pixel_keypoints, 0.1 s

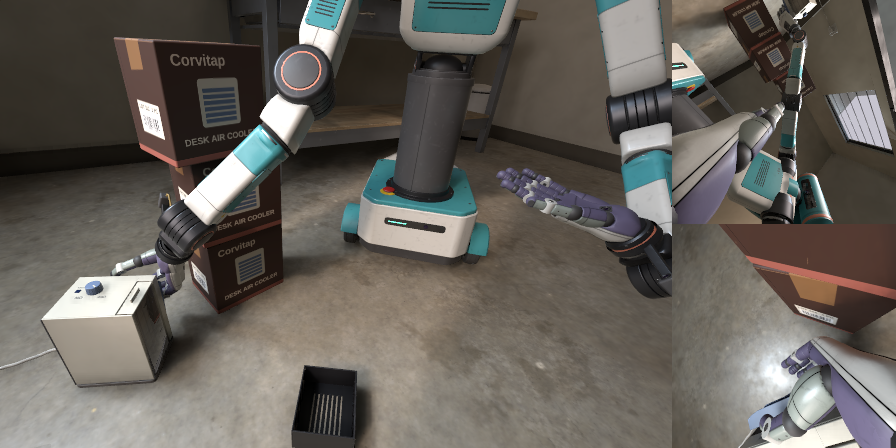R -414 112 660, -91 40 3, 22 42 88, 70, tips 15 5 122, 21 90 123, 4 90 123, -12 91 120, -28 91 103. L 338 -88 440, -30 -85 -43, 79 2 -61, 27, tips 56 -104 74, 27 -141 92, 5 -150 97, -17 -142 92, -40 -121 80. Camera 575, 5 -87 -49

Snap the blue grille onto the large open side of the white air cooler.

R352546496281569495318589501t500501500i500500500m500500500r500500500l500500500 L740512500766401497720406503t500500500i500500500m500501501r500500500l500501500
